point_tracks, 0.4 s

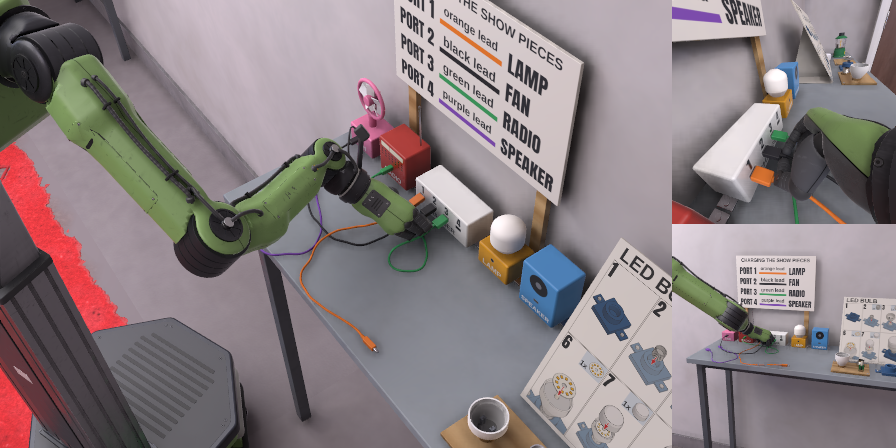R 155 -9 1491, 59 23 78, 55 59 -59, 0, tips 17 34 106, 19 55 107, 6 43 73, -10 40 64. Base. Camera 1127, -8 -67 -74
0: (384.6, 201.1, 1.398)
1: (417.1, 214.6, 1.497)
2: (423.9, 221.0, 1.485)
3: (0.017, 0.034, 0.106)
4: (0.019, 0.055, 0.107)
5: (0.006, 0.043, 0.073)
6: (-0.010, 0.040, 0.064)
base: (0.000, 0.000, 0.000)

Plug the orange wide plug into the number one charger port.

0: (387.7, 197.2, 1.397)
1: (420.6, 210.9, 1.495)
2: (427.4, 217.3, 1.483)
3: (0.018, 0.047, 0.100)
4: (0.021, 0.044, 0.101)
5: (0.006, 0.043, 0.069)
6: (-0.010, 0.040, 0.060)
